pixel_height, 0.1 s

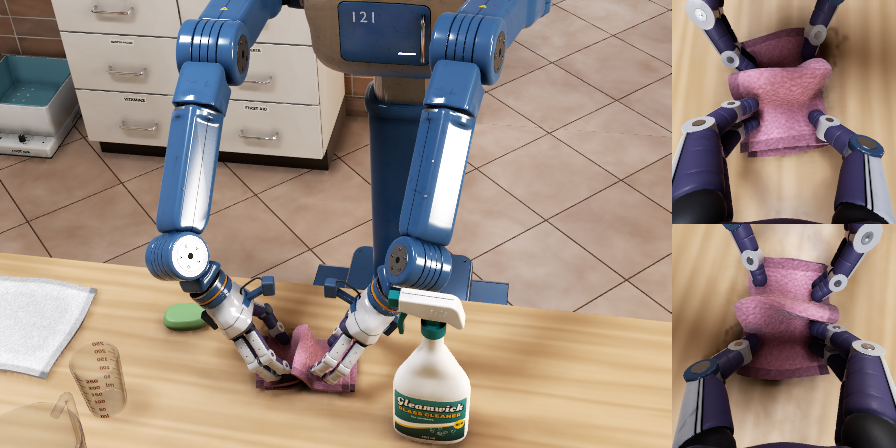R -135 1089 956, 57 82 -7, 3 -10 -99, 54, tips 0 -36 145, 12 35 147, -12 35 147. L -60 1089 948, -56 82 4, 23 11 97, 54, tips 0 36 146, 12 -35 147, -12 -35 147. Camera 1113, -3 66 75, 100 5 0

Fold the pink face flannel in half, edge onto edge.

R281353023500500500507t500493500i500505499m500506500 L329355023500500500501t500501501i500501500m500500500
